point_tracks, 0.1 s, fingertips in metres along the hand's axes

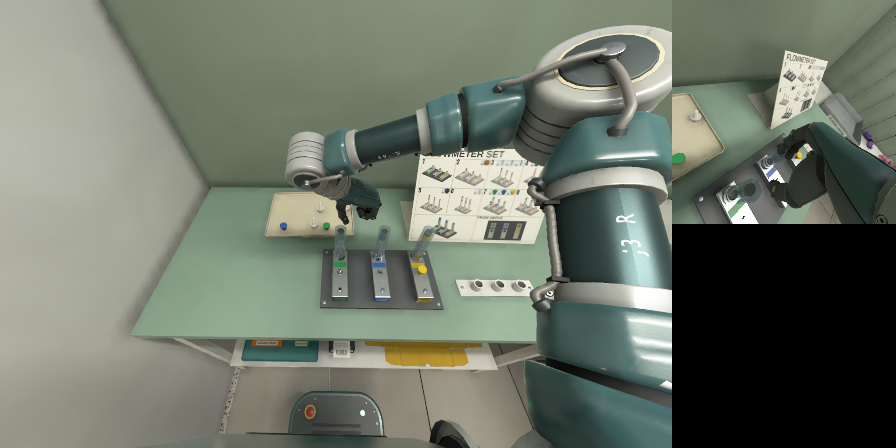R 48 -18 546, 2 64 77, 91 -32 25, 37, tips 15 21 124, 24 73 126, 6 73 125, -10 40 66, -21 39 59. Base. Camera 1478, 0 -64 -77
0: (357.9, 176.0, 0.454)
1: (344.3, 219.2, 0.539)
2: (365.2, 211.9, 0.553)
3 thumb: (0.015, 0.021, 0.124)
4 index: (0.024, 0.073, 0.126)
5 middle: (0.006, 0.073, 0.125)
6 ring: (-0.010, 0.040, 0.066)
7 little: (-0.021, 0.039, 0.059)
base: (0.000, 0.000, 0.000)

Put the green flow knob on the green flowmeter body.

0: (342.3, 159.3, 0.480)
1: (331.7, 203.6, 0.564)
2: (351.1, 195.6, 0.581)
4 index: (0.024, 0.074, 0.126)
5 middle: (0.006, 0.074, 0.126)
7 little: (-0.022, 0.040, 0.059)
